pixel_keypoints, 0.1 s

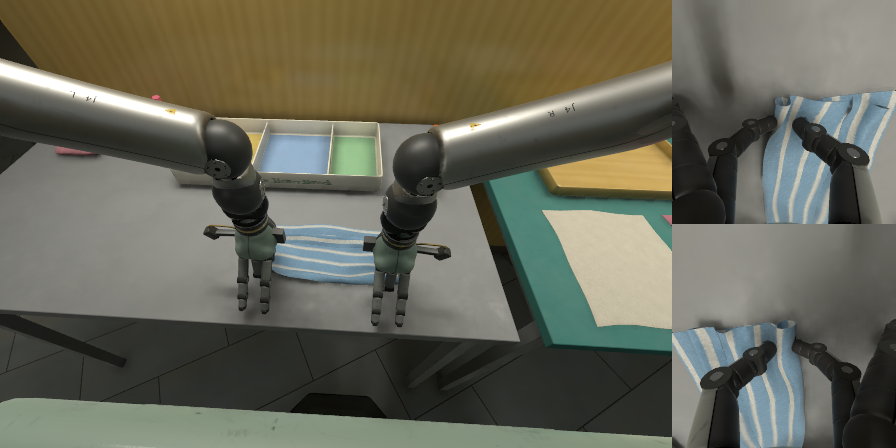R 107 109 600, 0 60 80, -10 80 -59, 15, tips 0 -17 145, 23 100 132, 0 15 146, -23 103 129. L -149 88 617, 0 60 80, 11 -79 60, 15, tips 0 18 144, 23 -101 130, 0 -15 147, -23 -102 129. Base. Head 3 52. Camera 559, 0 -61 -79

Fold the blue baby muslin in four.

R558532503548568499549585506t500503500i500503497m500497500r500500500 L420512504434552499430568506t500497501i500498499m500505500r500499500 B500500500
